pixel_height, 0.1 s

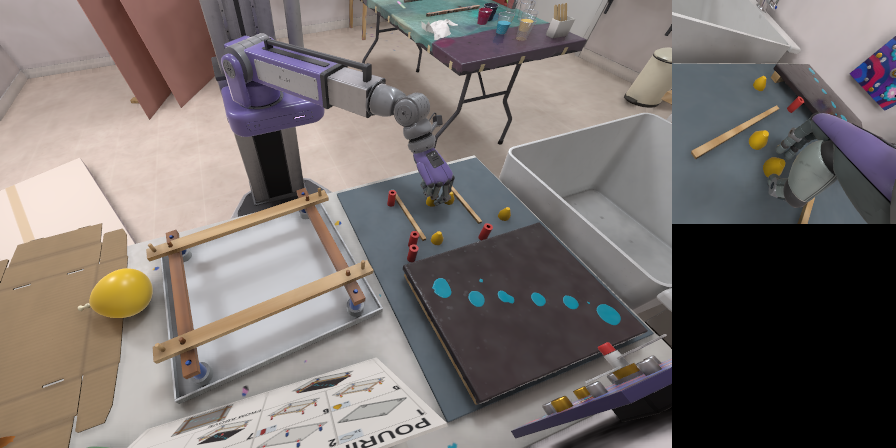R 241 601 599, 0 100 0, 56 0 -83, 29, tips 15 25 122, 23 69 123, 7 69 123, -9 32 78, -18 32 70. Base. Camera 639, -2 76 64, 100 3 0

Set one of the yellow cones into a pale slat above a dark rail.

R432197029500500500489t500506500i500496500m500495500r500500500l500500501 B500500500
